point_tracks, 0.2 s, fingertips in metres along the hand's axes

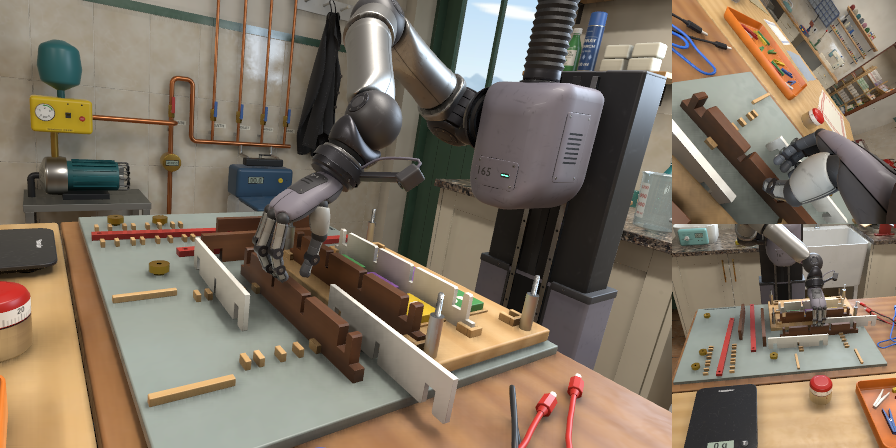R -49 53 526, -11 96 26, -83 5 -55, 18, tips 13 24 105, 18 55 105, 4 55 105, -11 55 102. Base. Camera 261, 12 -96 -25
0: (302.2, 166.0, 0.495)
1: (306.9, 266.6, 0.536)
2: (277.6, 270.0, 0.515)
3 thumb: (0.013, 0.024, 0.105)
4 index: (0.018, 0.055, 0.105)
5 middle: (0.004, 0.055, 0.105)
6 ring: (-0.011, 0.055, 0.102)
base: (0.000, 0.000, 0.000)

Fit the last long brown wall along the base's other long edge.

0: (300.9, 183.7, 0.500)
1: (305.9, 282.0, 0.542)
2: (276.5, 286.1, 0.520)
3 thumb: (0.012, 0.024, 0.105)
6 ring: (-0.011, 0.056, 0.103)
